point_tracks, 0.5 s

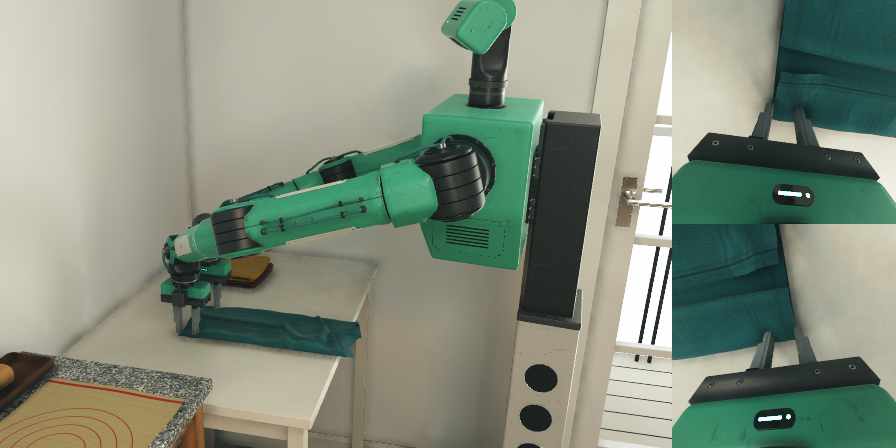R -336 211 1801, -3 95 32, -98 -10 20, 31. L -366 256 1667, -3 95 31, 98 10 -20, 31. Base. Camera 1586, 3 -95 -32
0: (207.1, 260.5, 1.763)
1: (217.5, 303.6, 1.796)
2: (199.6, 301.3, 1.806)
10: (184.5, 282.0, 1.630)
11: (196.3, 328.3, 1.662)
12: (176.8, 325.7, 1.672)
base: (0.000, 0.000, 0.000)

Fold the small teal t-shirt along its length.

0: (209.2, 261.5, 1.763)
1: (217.7, 304.2, 1.798)
2: (204.1, 302.5, 1.806)
10: (187.0, 283.5, 1.630)
11: (196.3, 329.3, 1.664)
12: (181.5, 327.3, 1.671)
